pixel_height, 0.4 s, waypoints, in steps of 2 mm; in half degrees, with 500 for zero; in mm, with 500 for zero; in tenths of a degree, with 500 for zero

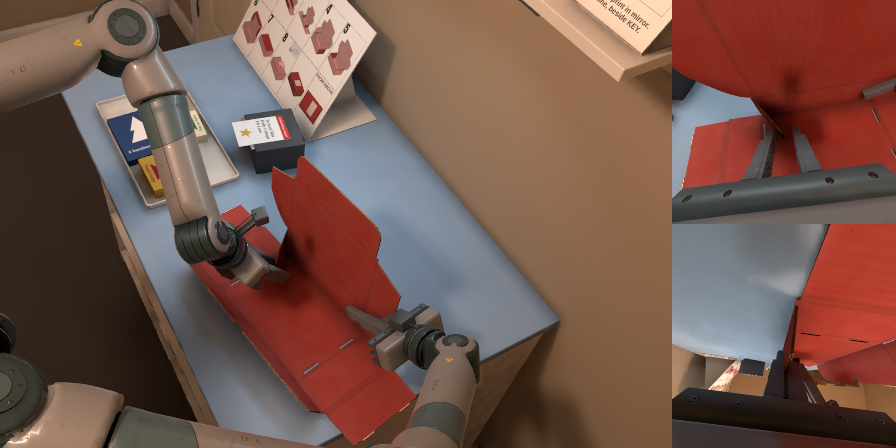R 130 1094 673, -54 53 65, -77 -1 -64, 3. L -24 1100 763, 44 82 36, 63 0 -77, 30. Base. Camera 1900, 7 78 62, 100 -8 0

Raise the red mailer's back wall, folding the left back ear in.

R355311403501501499497 L294270401500500500499 B500500500
